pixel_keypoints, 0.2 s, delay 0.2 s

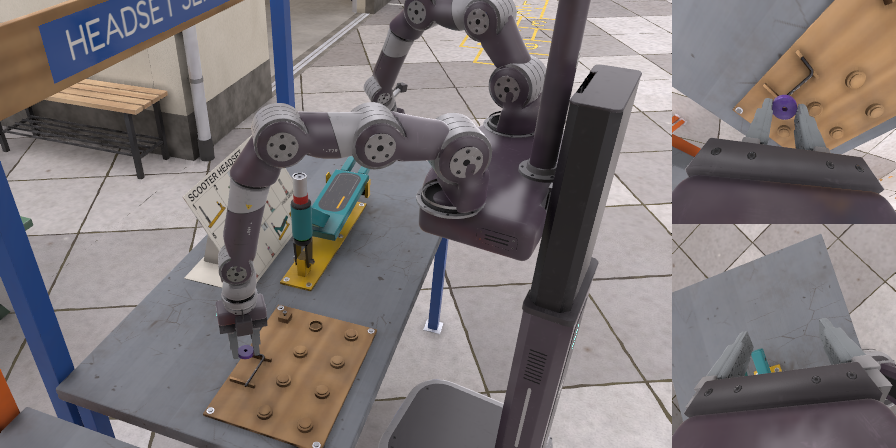R 176 -265 1832, 28 43 86, 87 27 -42, 94. L -189 260 1268, 0 84 55, 97 -14 21, 33. Base. Camera 1008, -1 -83 -55

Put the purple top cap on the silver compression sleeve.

R549333500540362500574374500 L417543527432607526413612527 B500500500
